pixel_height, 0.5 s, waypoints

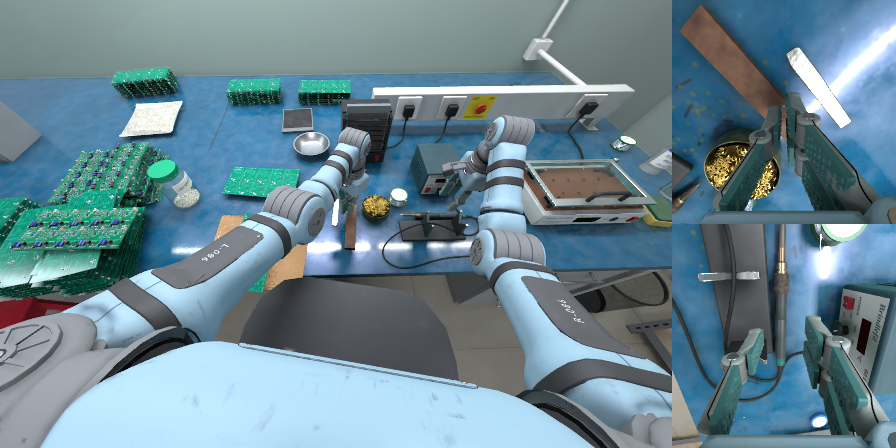R 331 499 412, -2 99 12, 1 -12 99, 40. L 39 559 422, -1 100 -4, -72 2 69, 4. Camera 608, 0 84 54, 100 0 0

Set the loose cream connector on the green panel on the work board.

R450197108 L288208063513453475496
